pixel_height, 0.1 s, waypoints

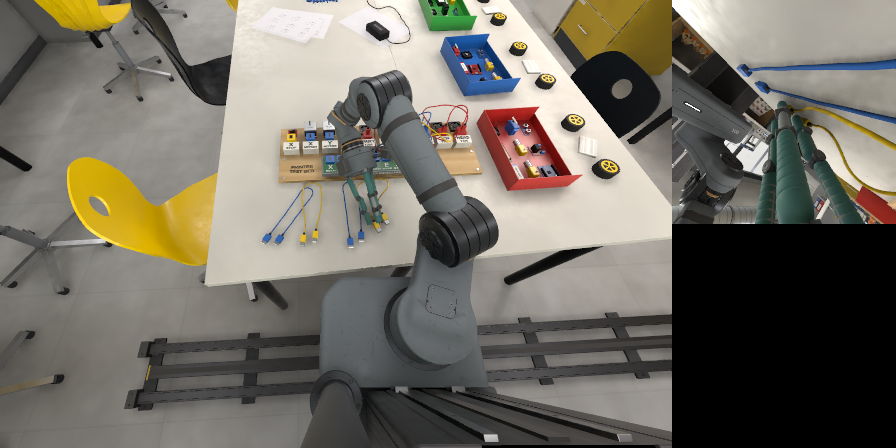R 113 675 361, 31 50 -81, -19 87 46, 25. Base. Head 0 63. Camera 700, 0 89 45, 100 0 0

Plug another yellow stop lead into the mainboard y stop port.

R374218021500500500475 B500500500
